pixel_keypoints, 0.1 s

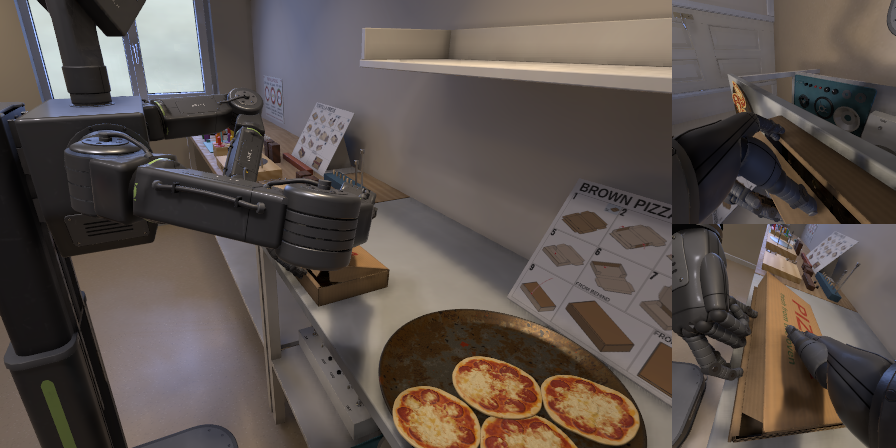R -17 90 918, -25 92 31, 3 -31 95, 26, tips 47 87 62, 22 121 81, 3 131 83, -15 123 81, -34 104 70. L -92 82 951, 63 46 62, -29 -61 74, 81, tips 15 11 103, 20 -89 104, 7 -87 106, -8 -34 55, -18 -32 50. Base. Camera 1380, 0 -92 -40

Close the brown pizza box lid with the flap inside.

R505489503491568506492557499t500501500i500500500m500497505r500501499l500500500 L424519518460535511466576508t498500500i499501500m512489498r500500500l500500500 B500500500
